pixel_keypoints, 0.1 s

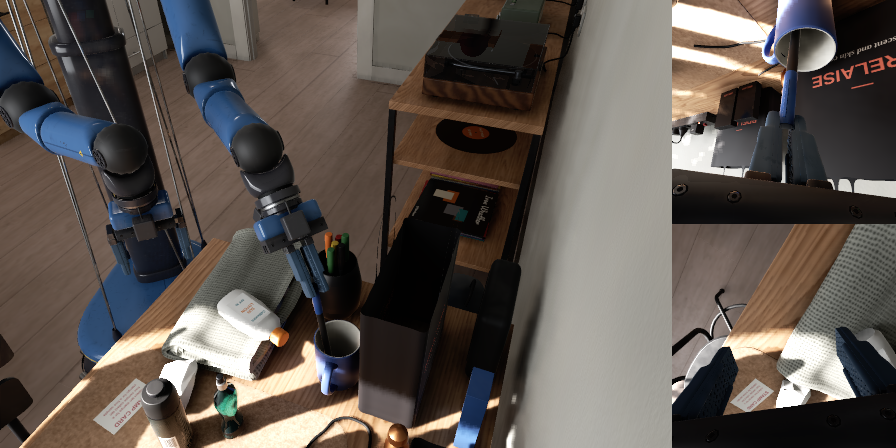R -321 59 907, 1 77 63, 93 -25 28, 94. L -31 94 761, 38 92 4, 88 -38 30, 10. Camera 762, -1 -77 -63

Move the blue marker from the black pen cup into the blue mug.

R304468500 L449494515484598513473606517
